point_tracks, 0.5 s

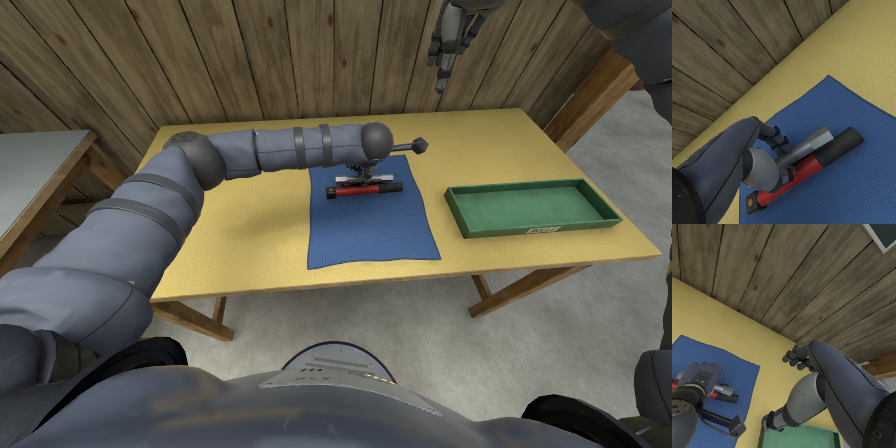R 181 -273 416, 0 56 83, 13 -82 56, 86, tips 15 -4 124, 21 96 126, 4 98 125, -12 98 122, -28 98 106. L 79 -128 660, 0 57 82, 7 82 -57, 19, tips 14 -30 124, 23 -64 125, 6 -65 125, -10 -43 56, -22 -41 51. Base. Camera 1315, 0 -56 -83
0: (468.5, -28.8, 0.317)
1: (440.4, 83.7, 0.387)
2: (433.5, 56.6, 0.446)
3: (0.015, -0.004, 0.124)
4: (0.021, 0.096, 0.126)
5: (0.004, 0.098, 0.125)
6: (-0.012, 0.098, 0.122)
7: (-0.028, 0.098, 0.106)
10: (367.9, 141.1, 0.561)
11: (364.1, 182.5, 0.649)
12: (362.2, 172.7, 0.671)
13: (0.014, -0.030, 0.124)
14: (0.023, -0.064, 0.125)
15: (0.006, -0.065, 0.125)
16: (-0.010, -0.043, 0.056)
17: (-0.022, -0.041, 0.051)
base: (0.000, 0.000, 0.000)

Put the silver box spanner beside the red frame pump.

0: (468.2, -28.5, 0.318)
1: (438.7, 77.7, 0.399)
2: (434.5, 61.6, 0.435)
3: (0.015, 0.018, 0.124)
4: (0.021, 0.074, 0.126)
5: (0.004, 0.075, 0.125)
6: (-0.012, 0.075, 0.122)
7: (-0.027, 0.077, 0.109)
10: (367.8, 142.2, 0.564)
11: (364.0, 183.7, 0.650)
12: (361.9, 173.1, 0.674)
13: (0.015, -0.029, 0.124)
14: (0.023, -0.065, 0.125)
15: (0.006, -0.066, 0.125)
16: (-0.011, -0.042, 0.056)
17: (-0.021, -0.041, 0.051)
